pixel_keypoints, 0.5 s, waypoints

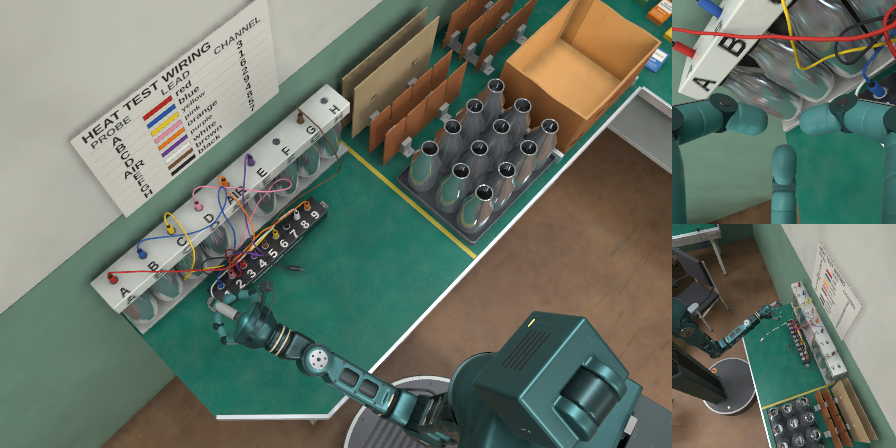R -252 169 1354, -78 -33 53, 39 40 83, 26, tips 0 -22 137, 18 10 136, -18 11 137. Base. Camera 1505, 1 -39 -92

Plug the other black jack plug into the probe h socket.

R491629532449607554467613549t500500500i500500500m500500500 B500500500
